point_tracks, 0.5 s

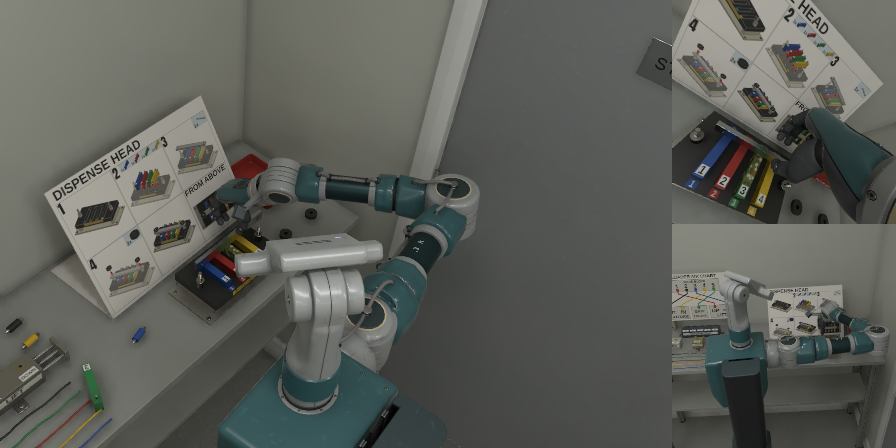R -222 -1 1623, -16 66 74, -79 -53 31, 29, tips 15 25 125, 24 69 125, 6 69 125, -10 40 66, -21 39 59. Base. Camera 1331, 12 -68 -73
0: (233.4, 183.3, 1.534)
1: (238.8, 228.8, 1.615)
2: (221.6, 216.6, 1.630)
3: (0.015, 0.025, 0.125)
4: (0.024, 0.069, 0.125)
5: (0.006, 0.069, 0.125)
6: (-0.010, 0.040, 0.066)
7: (-0.021, 0.039, 0.059)
base: (0.000, 0.000, 0.000)

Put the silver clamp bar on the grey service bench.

0: (231.7, 188.6, 1.543)
1: (237.1, 233.7, 1.623)
2: (219.8, 221.4, 1.638)
5: (0.006, 0.070, 0.125)
